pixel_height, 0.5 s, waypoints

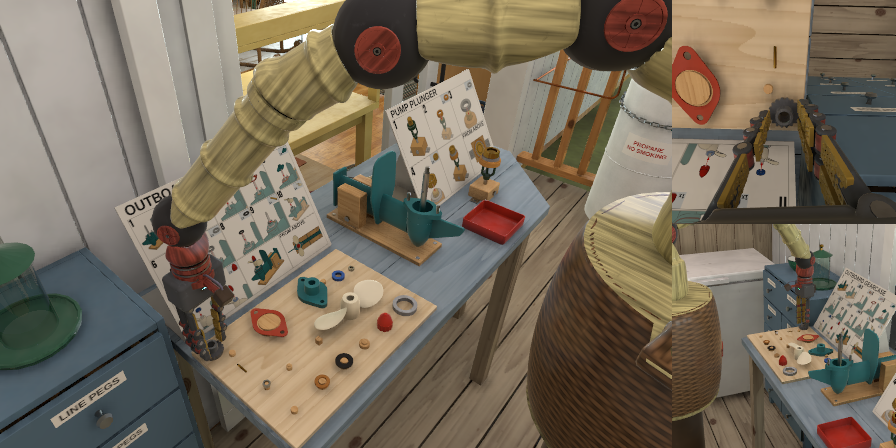R -240 713 601, 0 100 0, -61 1 -79, 36. Base. Camera 764, 0 60 80, 100 0 0

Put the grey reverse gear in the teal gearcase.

R209338050500500500482 B500500500
